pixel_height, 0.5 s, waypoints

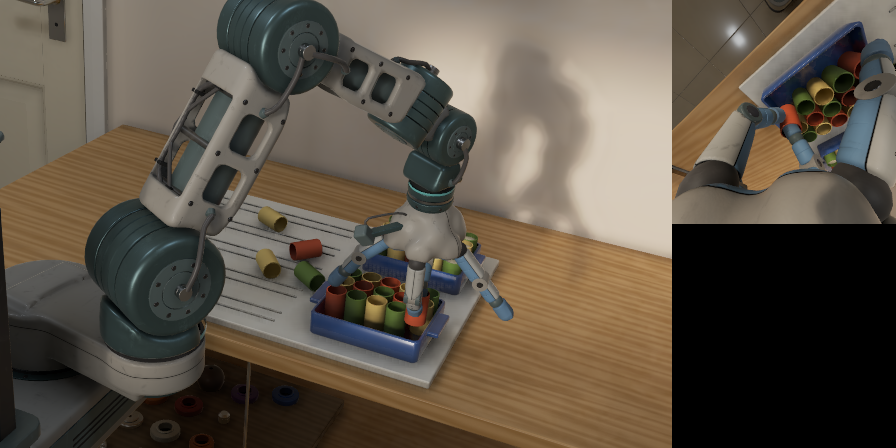R 170 671 1144, 3 99 11, 26 -12 96, 0, tips 0 -10 157, 116 0 145, 0 8 157, -120 0 142. Base. Camera 764, 4 44 90, 100 -9 0

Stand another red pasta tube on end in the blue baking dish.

R415312071503500500501t500502499i500500500m500498499r499500500 B500500500
